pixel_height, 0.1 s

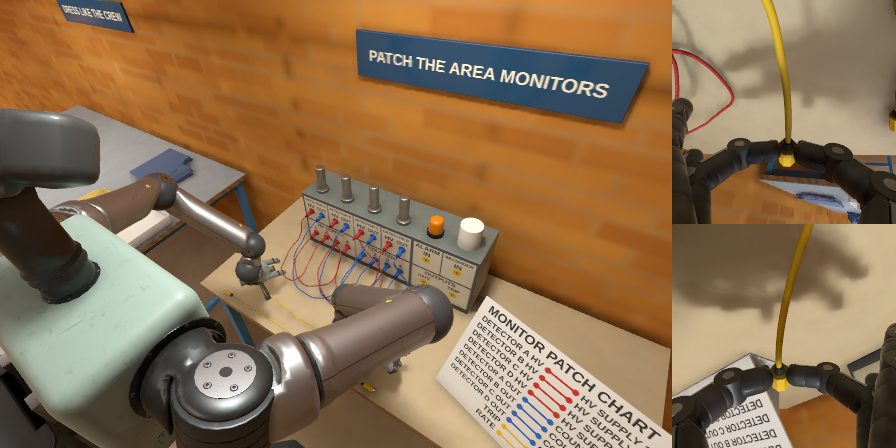R 86 994 525, 57 81 13, -4 -13 99, 9, tips 0 -17 129, 23 85 142, 0 9 131, -23 76 145. L -356 993 834, -13 81 57, -92 12 -38, 8, tips 0 16 130, 23 -79 145, 0 -10 131, -23 -76 145. Base. Camera 1071, -6 68 73, 100 9 0

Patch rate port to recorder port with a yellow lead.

R397352081500498500491t500509495i500502498m500487493r500500500 L261276077500503500492t500490494i500501501m500514491r500500500 B500500500
